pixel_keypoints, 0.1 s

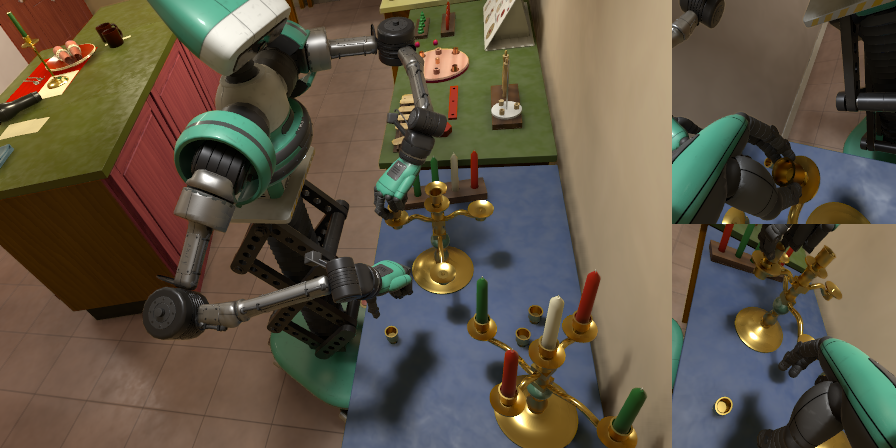R 110 155 981, 21 68 70, 64 -64 43, 70, tips 15 4 125, 24 89 125, 6 89 125, -10 40 66, -21 39 59. L 138 -38 1101, 21 66 72, 82 -52 24, 23, tips 15 -28 124, 24 -65 125, 7 -66 125, -10 -41 57, -22 -42 51. Base. Camera 1022, -22 -68 -70

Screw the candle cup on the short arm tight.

R543556500t500500500i500500500m500500500r500500500l499500499 L551418501563473494551477506t501488497i498506498m500506498r500499499l501500500
